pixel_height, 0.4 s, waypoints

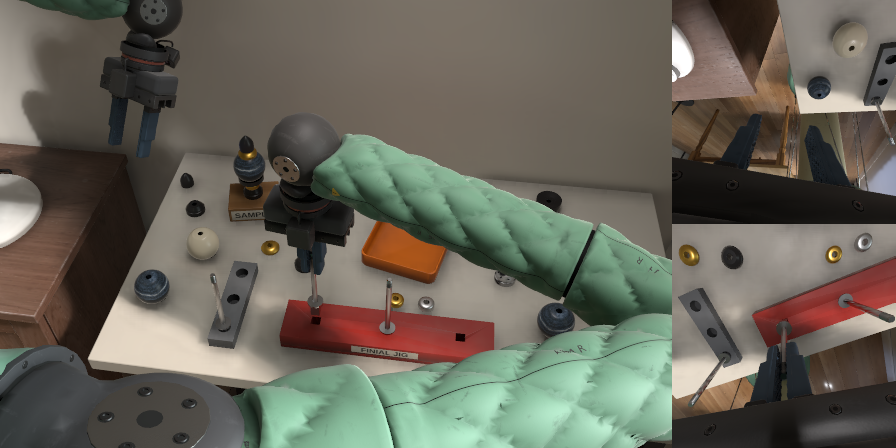R -50 755 663, 0 100 0, 96 0 -30, 7. L -336 693 861, -27 87 -42, 84 0 -54, 49. Base. Camera 913, -2 71 70, 100 2 0

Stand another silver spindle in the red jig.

R311269147500500500493 L129142220 B500500500
